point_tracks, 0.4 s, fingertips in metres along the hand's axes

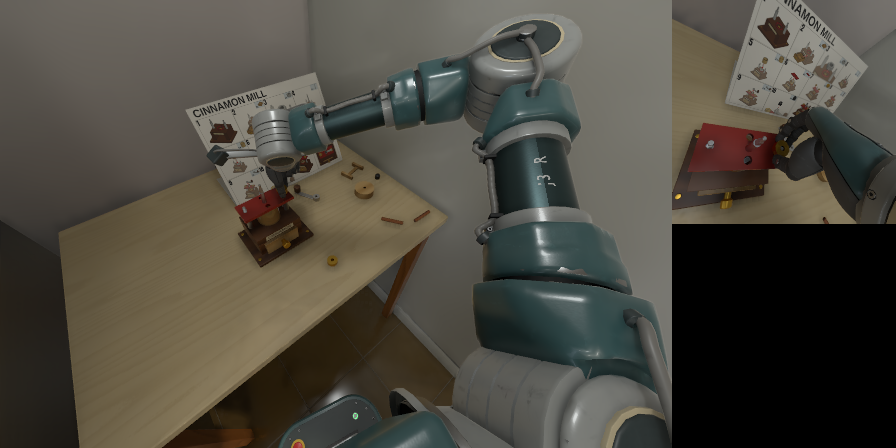R -134 -87 605, 0 63 77, -24 -75 61, 17, tips 15 31 124, 24 63 125, 5 63 125, -10 42 56, -22 41 51. Base. Camera 553, 0 -64 -77
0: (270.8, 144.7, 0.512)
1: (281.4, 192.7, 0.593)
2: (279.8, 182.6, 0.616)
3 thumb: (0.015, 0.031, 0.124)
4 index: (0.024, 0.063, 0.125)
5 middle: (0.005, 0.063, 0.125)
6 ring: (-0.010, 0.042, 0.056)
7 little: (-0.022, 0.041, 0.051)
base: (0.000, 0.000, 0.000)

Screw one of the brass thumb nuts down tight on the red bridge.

0: (270.2, 143.5, 0.510)
1: (281.1, 192.1, 0.591)
2: (279.3, 181.8, 0.614)
3 thumb: (0.015, 0.029, 0.124)
4 index: (0.024, 0.065, 0.126)
5 middle: (0.005, 0.064, 0.125)
6 ring: (-0.011, 0.042, 0.057)
7 little: (-0.021, 0.041, 0.051)
